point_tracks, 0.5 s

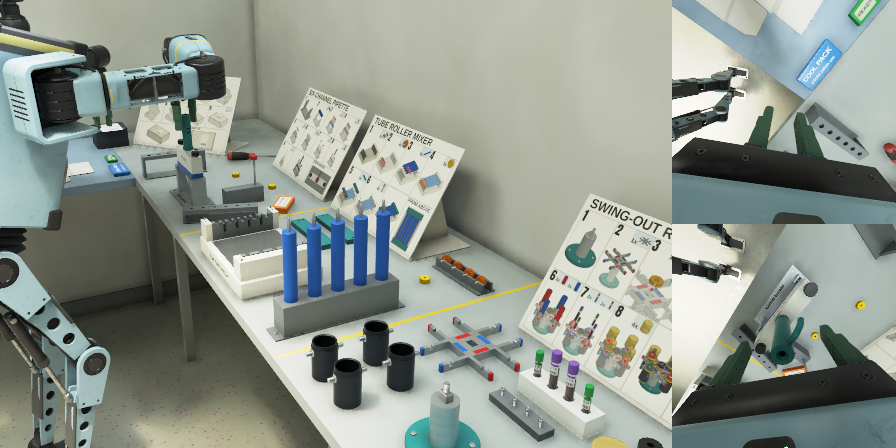R -440 -300 1960, 1 92 38, 19 -38 91, 96. L -747 -323 2146, -1 93 38, 65 -28 71, 30. Base. Camera 1508, 0 -93 -38
0: (181.0, 79.8, 1.914)
1: (177.2, 125.8, 1.908)
2: (192.6, 116.3, 2.013)
10: (97.8, 85.0, 2.100)
11: (109.4, 121.2, 2.163)
12: (95.3, 123.9, 2.128)
base: (0.000, 0.000, 0.000)

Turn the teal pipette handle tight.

0: (180.8, 80.3, 1.915)
1: (199.2, 123.8, 1.930)
2: (171.2, 119.0, 1.991)
10: (97.9, 85.3, 2.101)
11: (109.4, 121.5, 2.164)
12: (95.3, 124.2, 2.128)
